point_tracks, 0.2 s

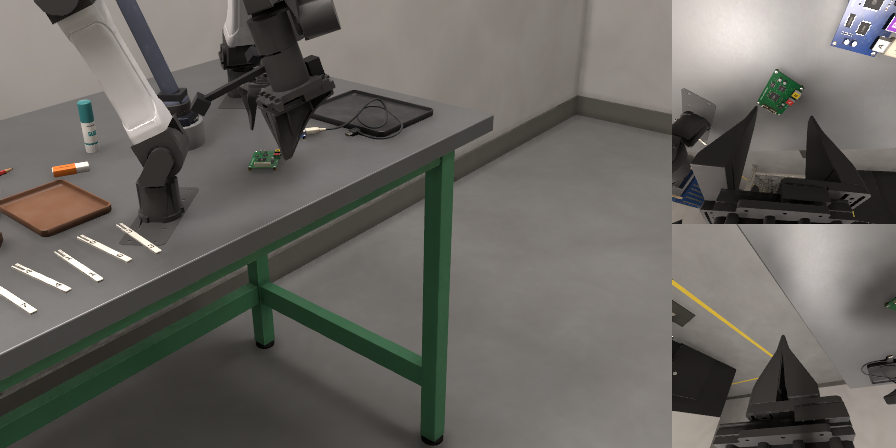R -74 -106 1139, 31 84 45, -41 -31 86, 0. L -113 -176 1355, -4 97 24, 96 -3 28, 66. Camera 1375, -4 -89 -46
0: (255.7, 75.9, 1.085)
1: (287.5, 152.5, 1.131)
2: (282.7, 149.4, 1.148)
10: (272.0, 52.7, 1.327)
11: (294.4, 123.0, 1.367)
12: (246.1, 122.5, 1.343)

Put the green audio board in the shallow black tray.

10: (264.5, 55.8, 1.318)
11: (288.5, 127.2, 1.343)
12: (238.6, 125.9, 1.338)
